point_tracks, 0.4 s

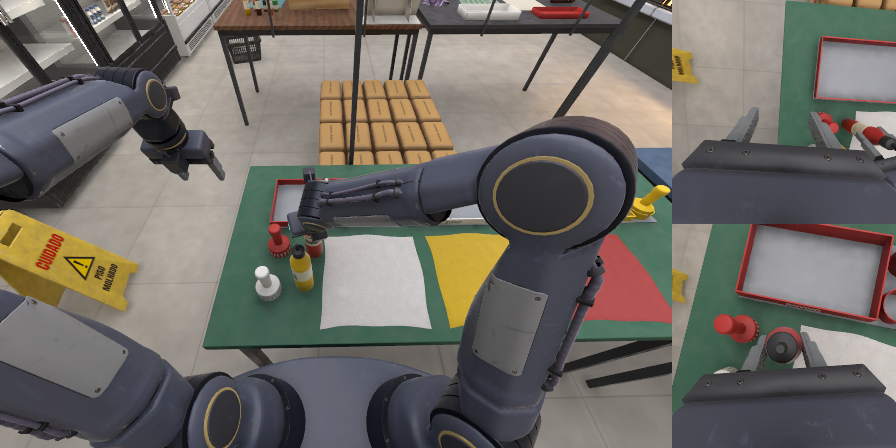R -60 9 675, -15 18 97, 95 -24 19, 46. L -300 -112 606, 0 36 93, 100 0 0, 72. Base. Head 0 52. Camera 648, 0 -61 -79
0: (314.6, 217.0, 0.559)
1: (298.1, 229.9, 0.669)
2: (323.5, 223.4, 0.682)
10: (170.9, 138.5, 0.494)
11: (221.8, 173.2, 0.606)
12: (180.9, 173.2, 0.606)
base: (0.000, 0.000, 0.000)
head: (-0.001, 0.907)

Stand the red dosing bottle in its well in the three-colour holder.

0: (314.3, 210.9, 0.544)
1: (298.3, 224.8, 0.655)
2: (322.6, 218.7, 0.667)
10: (174.2, 145.4, 0.492)
11: (222.3, 179.2, 0.604)
12: (186.8, 178.8, 0.605)
head: (-0.003, 0.907)
